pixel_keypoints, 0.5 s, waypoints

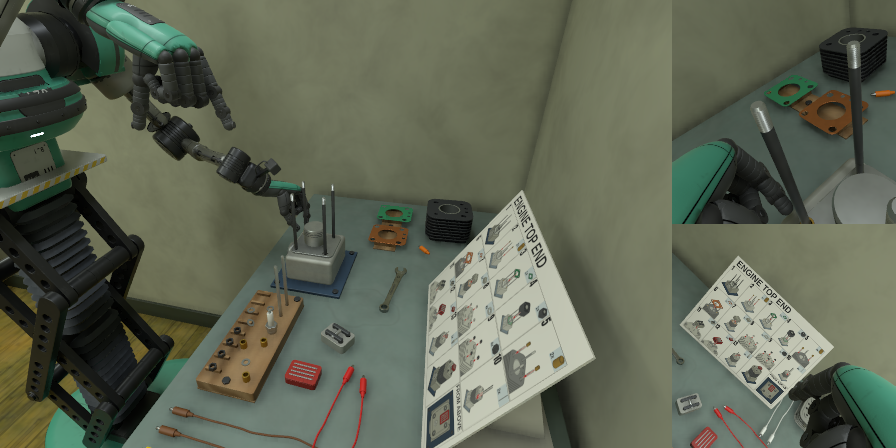R -192 -130 486, 2 87 50, 100 2 -8, 72, tips 15 -12 123, 16 105 124, 6 44 75, -10 40 67, -21 38 63. L -88 -2 967, 33 89 30, -59 45 -68, 9, tips 15 -30 124, 15 -65 125, 6 -43 74, -10 -40 66, -22 -39 59. Base. Camera 582, -1 -87 -49

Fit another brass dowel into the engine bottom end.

R324184500t500500500i500500500m500500500r500500499l500501497 L422378432428456446440451434t500500500i499500500m500500500r500500500l500500500 B500500500
